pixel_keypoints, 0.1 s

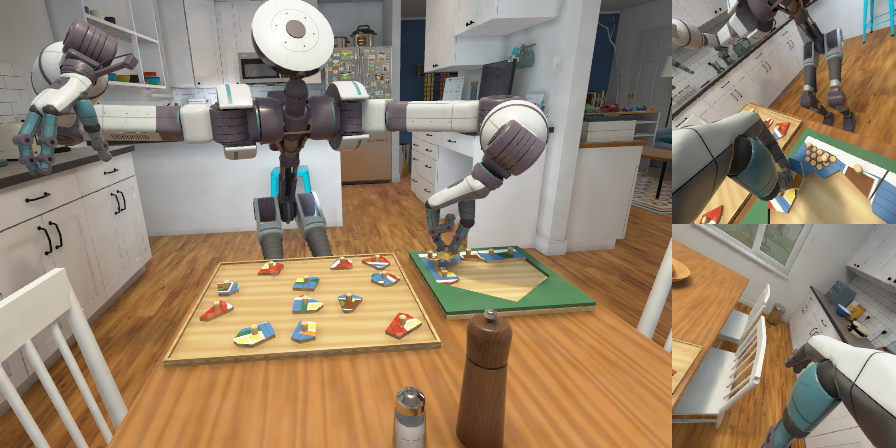R -525 -131 778, 4 95 31, -29 31 -91, 119, tips 21 -14 152, 30 130 154, 6 130 155. L 254 46 881, 3 95 30, 90 11 -42, 0, tips 21 -45 153, 24 -73 154, 9 -56 79. Base. Camera 407, -4 -95 -31

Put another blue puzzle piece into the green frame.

R225309501t500500500i500500500 L622457504623534503614531507t501492497i501507498m500500500 B500500500
